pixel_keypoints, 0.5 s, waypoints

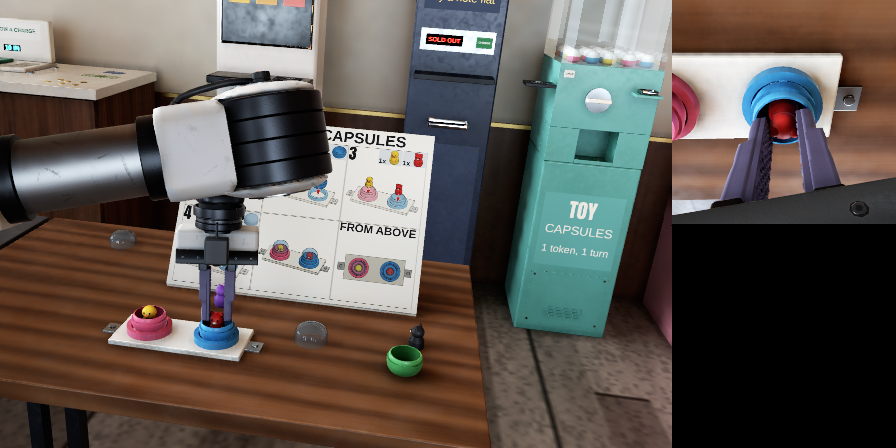R -168 123 925, -5 98 18, 99 3 11, 19. Base. Camera 497, 6 -94 -35

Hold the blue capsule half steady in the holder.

R382506501363629500399630502 B500500500
